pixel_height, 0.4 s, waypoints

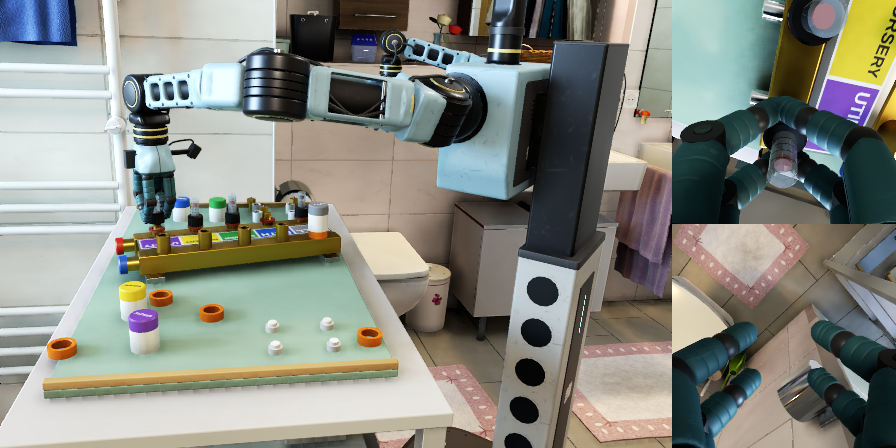R 151 244 1655, 0 100 0, -57 0 -82, 34, tips 18 -25 131, 19 25 131, -19 25 131, -19 -24 131. L -323 336 1053, 0 100 0, 56 0 -83, 0, tips 20 0 128, 19 -5 131, -19 -2 130, -19 4 131. Base. Camera 432, 1 31 95, 100 -4 0

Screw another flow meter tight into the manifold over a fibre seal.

R386124188500500500499t500500500i500500500m500500500r500500500 L156217087500509500501t498467470i500548439m500545441r500453440
